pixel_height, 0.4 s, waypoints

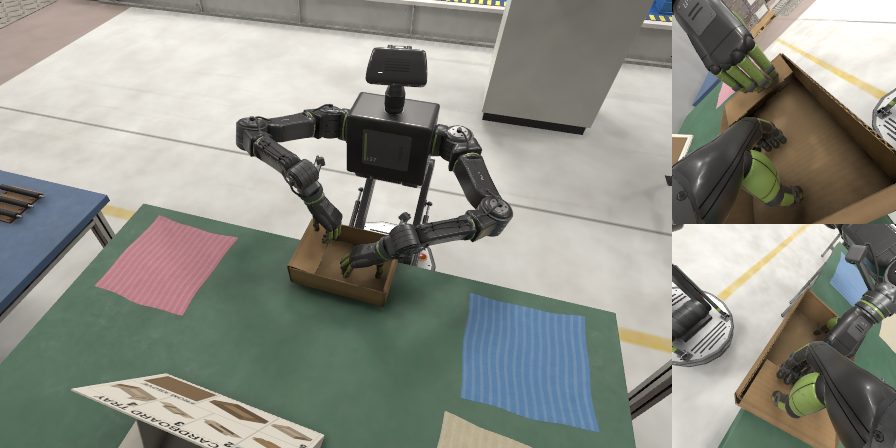R -57 930 842, -30 95 10, 90 31 -30, 17, tips 15 31 124, 21 64 126, 4 62 125, -12 63 121, -28 65 109. L 63 997 741, 0 100 0, 95 0 -32, 67, tips 15 -5 124, 21 -87 125, 4 -87 124, -13 -89 122, -27 -90 109. Base. Camera 1014, -1 73 68, 100 2 0

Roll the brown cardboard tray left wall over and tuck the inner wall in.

R321230082500500500522t500483500i500516499m500516500r500514500l500515500 L363273002500500498498t500498500i500500501m500500501r500500500l500499500
